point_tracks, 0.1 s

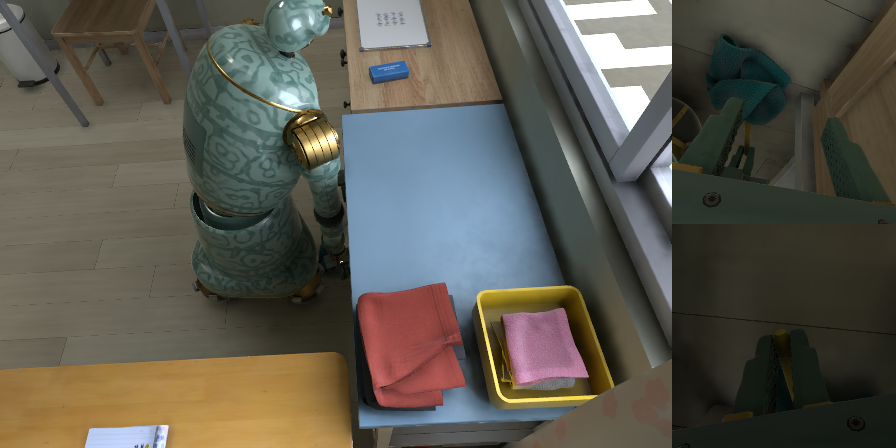R 35 203 1795, 22 72 66, -94 35 -6, 12. L 0 -94 1842, 17 81 57, 97 -22 2, 60. Base. Camera 1695, -6 -55 -83
0: (337.3, 254.2, 1.716)
1: (347.8, 273.4, 1.796)
2: (340.2, 276.3, 1.794)
10: (329.6, 173.7, 1.774)
11: (344.7, 197.4, 1.843)
12: (325.2, 201.8, 1.841)
base: (0.000, 0.000, 0.000)

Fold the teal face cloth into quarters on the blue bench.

0: (337.3, 254.7, 1.715)
1: (346.4, 274.1, 1.796)
2: (341.6, 275.9, 1.795)
